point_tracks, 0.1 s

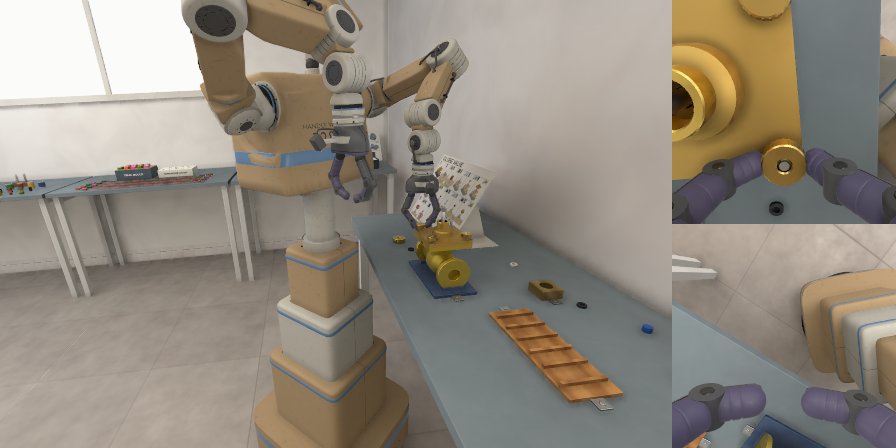R 31 -46 680, 5 94 34, -61 -24 76, 18, tips 0 -18 131, 0 17 131. L 248 -2 995, 5 94 34, -100 6 -3, 21, tips 0 19 146, 0 -18 146. Base. Camera 504, -5 -94 -34
0: (348.4, 139.0, 0.640)
1: (356.9, 202.1, 0.666)
2: (344.6, 198.5, 0.695)
3: (0.000, -0.018, 0.131)
4: (0.000, 0.017, 0.131)
10: (421.2, 182.3, 0.954)
11: (412.7, 222.8, 0.994)
12: (426.5, 222.0, 0.996)
13: (0.000, 0.019, 0.146)
14: (0.000, -0.018, 0.146)
base: (0.000, 0.000, 0.000)

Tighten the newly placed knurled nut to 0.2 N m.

0: (348.6, 138.9, 0.640)
1: (357.1, 202.0, 0.666)
2: (344.8, 198.4, 0.695)
3: (0.000, -0.019, 0.131)
10: (421.3, 182.3, 0.955)
11: (415.1, 222.2, 0.999)
12: (424.2, 222.6, 0.993)
13: (0.000, 0.008, 0.142)
14: (0.000, -0.003, 0.140)
